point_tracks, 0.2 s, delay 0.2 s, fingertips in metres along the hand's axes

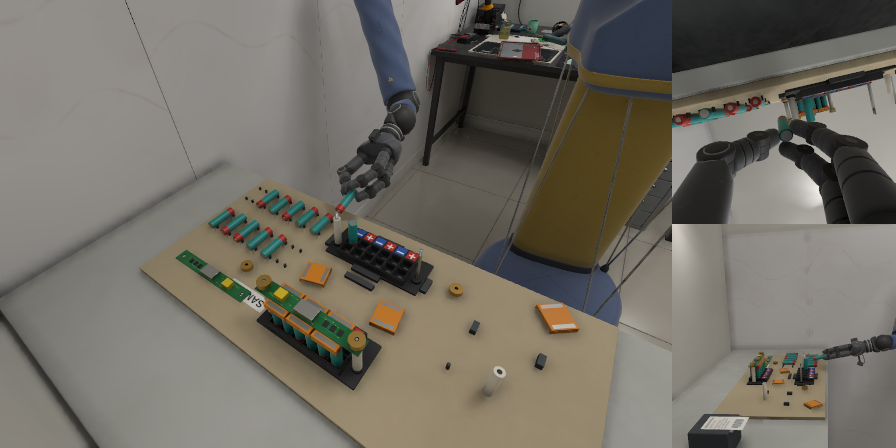R 38 -79 747, -49 72 -49, 78 12 -62, 3, tips 0 -16 175, 15 16 178, -15 4 175. Base. Camera 529, -5 -74 -67
0: (375.9, 153.6, 0.806)
1: (348.1, 187.0, 0.755)
2: (356.6, 187.6, 0.740)
3 thumb: (0.000, -0.016, 0.175)
4 index: (0.015, 0.016, 0.178)
5 middle: (-0.015, 0.004, 0.175)
base: (0.000, 0.000, 0.000)

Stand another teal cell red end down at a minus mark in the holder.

0: (373.1, 133.6, 0.735)
1: (346.5, 178.3, 0.708)
2: (354.1, 179.3, 0.695)
3 thumb: (0.000, -0.009, 0.173)
4 index: (0.015, 0.007, 0.175)
